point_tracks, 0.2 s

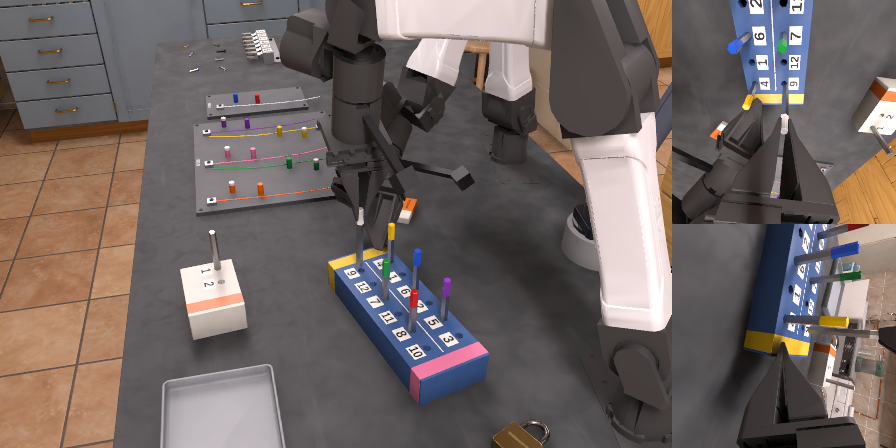R 62 26 869, -35 88 -34, -24 -43 -87, 0. L 30 -16 777, -3 73 68, -97 14 -19, 7. Camera 555, -2 -83 -56
0: (406.2, 168.4, 0.909)
1: (381.0, 244.3, 0.877)
2: (378.4, 238.5, 0.860)
10: (365.4, 130.1, 0.695)
11: (348.9, 211.7, 0.775)
12: (369.8, 208.8, 0.780)

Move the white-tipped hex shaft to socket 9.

0: (406.3, 168.2, 0.909)
1: (381.1, 244.1, 0.878)
2: (378.5, 238.3, 0.860)
10: (366.5, 131.4, 0.697)
11: (353.0, 212.8, 0.776)
12: (368.3, 210.3, 0.780)
